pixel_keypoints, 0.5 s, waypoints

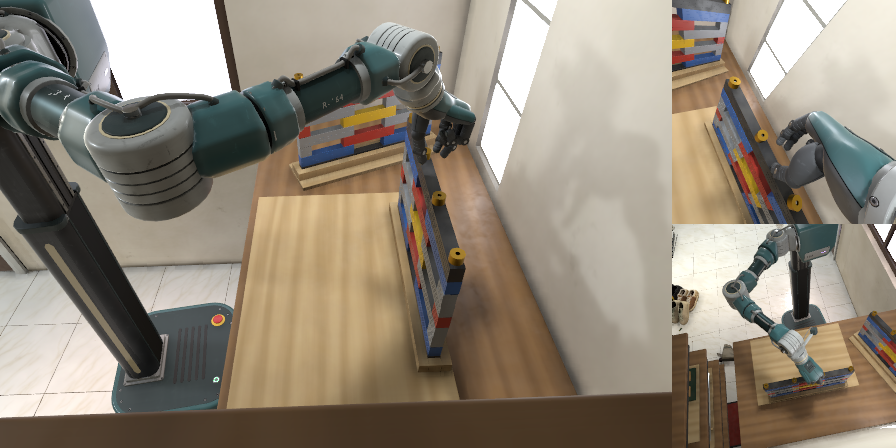R 163 -122 725, 2 72 70, 82 -41 40, 27, tips 15 26 124, 24 68 126, 6 68 125, -10 40 66, -22 39 60. Base. Camera 743, -2 -72 -70

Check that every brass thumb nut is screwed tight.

R598280556582383548595367552t499500500i500501500m500501499r500500500l500500500 B500500500
